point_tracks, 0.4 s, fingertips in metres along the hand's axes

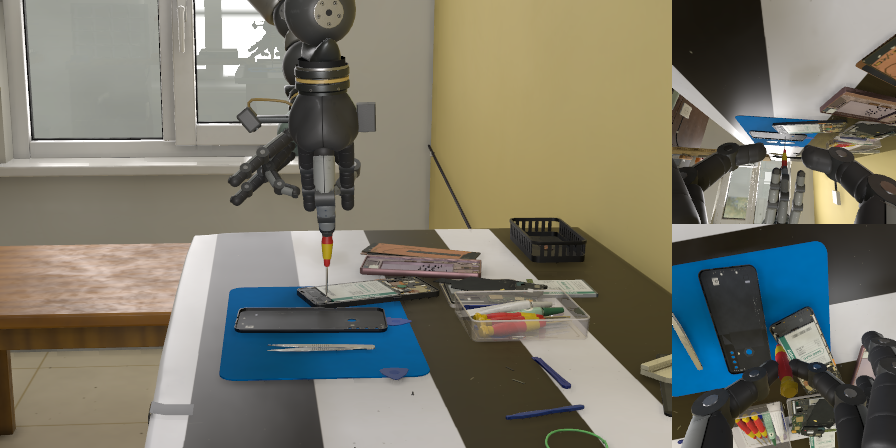R -10 -6 1125, 3 95 30, 2 -30 95, 6, tips 0 -12 144, 23 78 145, 0 11 146, -23 78 145. L -34 -38 1349, 3 85 -53, 100 -1 5, 29, tips 0 24 129, 23 -102 129, 0 -23 131, -23 -103 129. Base. Camera 1051, 0 -97 -22
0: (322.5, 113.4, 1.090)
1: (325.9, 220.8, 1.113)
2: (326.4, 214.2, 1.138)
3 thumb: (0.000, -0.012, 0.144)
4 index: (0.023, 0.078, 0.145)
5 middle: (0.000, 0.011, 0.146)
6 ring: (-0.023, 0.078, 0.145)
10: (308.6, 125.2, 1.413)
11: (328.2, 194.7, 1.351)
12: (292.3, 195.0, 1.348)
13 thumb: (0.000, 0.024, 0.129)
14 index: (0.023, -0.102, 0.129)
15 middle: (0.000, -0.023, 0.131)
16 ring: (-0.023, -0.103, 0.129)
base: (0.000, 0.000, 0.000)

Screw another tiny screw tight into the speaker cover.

0: (330.7, 112.1, 1.093)
1: (331.9, 218.2, 1.121)
2: (318.4, 214.4, 1.133)
3 thumb: (0.000, 0.007, 0.134)
5 middle: (0.000, -0.018, 0.130)
10: (308.6, 125.1, 1.413)
11: (328.2, 194.8, 1.351)
12: (292.3, 195.0, 1.348)
14 index: (0.023, -0.102, 0.130)
